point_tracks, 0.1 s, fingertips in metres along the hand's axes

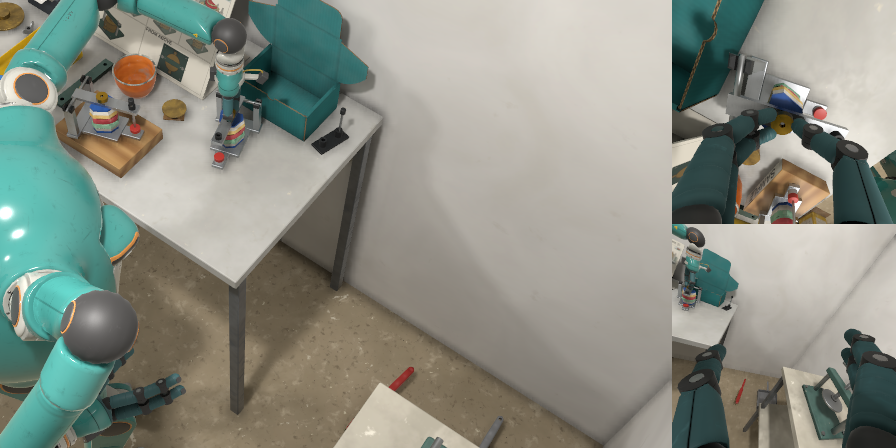R -294 229 1366, 72 -47 51, 66 24 -71, 126, tips 0 -75 146, 12 74 147, -12 74 147. L -241 -257 1980, -10 55 83, -3 83 -55, 15, tips 0 17 145, 12 -16 146, -12 -15 146. Base. Camera 1629, 10 -56 -83
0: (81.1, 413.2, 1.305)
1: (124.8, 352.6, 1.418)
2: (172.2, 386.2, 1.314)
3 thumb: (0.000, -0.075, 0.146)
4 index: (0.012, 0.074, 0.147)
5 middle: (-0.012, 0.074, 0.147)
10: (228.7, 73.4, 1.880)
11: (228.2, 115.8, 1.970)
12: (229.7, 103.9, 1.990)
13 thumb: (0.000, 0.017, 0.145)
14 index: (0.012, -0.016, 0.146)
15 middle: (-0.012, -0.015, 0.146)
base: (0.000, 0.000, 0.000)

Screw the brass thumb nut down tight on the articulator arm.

0: (81.1, 412.9, 1.305)
1: (124.8, 352.3, 1.418)
2: (172.2, 385.8, 1.314)
10: (227.8, 74.0, 1.883)
11: (225.3, 113.0, 1.978)
12: (230.6, 107.5, 1.988)
13 thumb: (0.000, -0.002, 0.136)
14 index: (0.012, 0.000, 0.140)
15 middle: (-0.012, 0.000, 0.140)
